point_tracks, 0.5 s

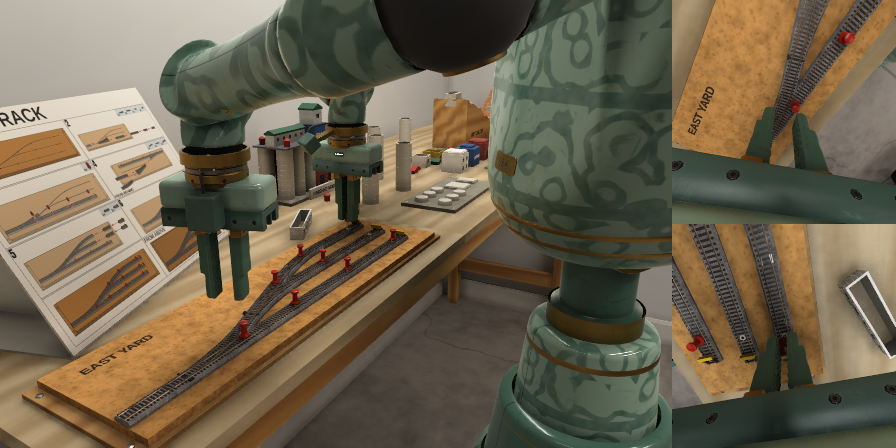R 21 -19 955, 2 95 31, -84 -15 52, 9. L -118 67 602, 2 95 32, 97 5 -22, 21. Base. Camera 318, -3 -95 -31
0: (345.9, 142.7, 0.918)
1: (354.0, 213.1, 0.948)
2: (339.9, 210.7, 0.963)
10: (216.5, 177.4, 0.564)
11: (244.1, 286.4, 0.598)
12: (209.4, 283.6, 0.607)
base: (0.000, 0.000, 0.000)

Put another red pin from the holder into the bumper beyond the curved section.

0: (345.8, 147.0, 0.920)
1: (351.8, 216.7, 0.953)
2: (341.9, 215.0, 0.963)
10: (216.4, 177.5, 0.564)
11: (244.0, 286.5, 0.597)
12: (209.3, 283.7, 0.606)
